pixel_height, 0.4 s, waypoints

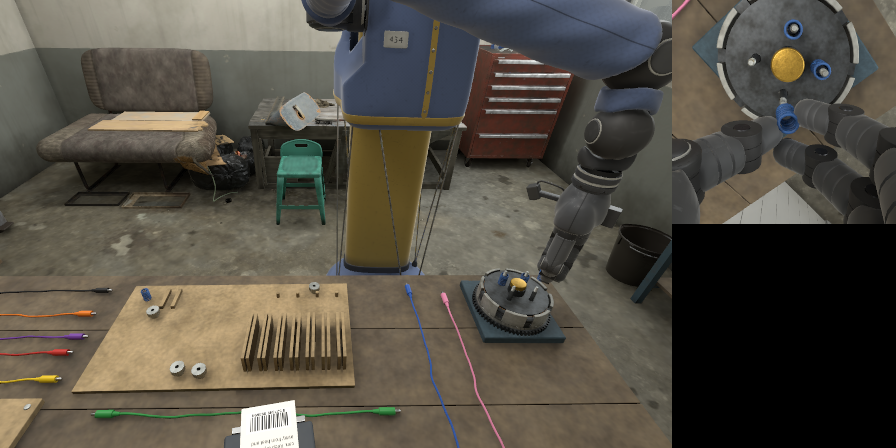R 405 431 482, 0 100 0, 67 0 74, 0, tips 0 -13 175, 15 16 178, -15 3 175. Base. Camera 579, 1 57 82, 100 -1 0

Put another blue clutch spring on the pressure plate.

R549271145500500499500t500506497i500490496m500500499
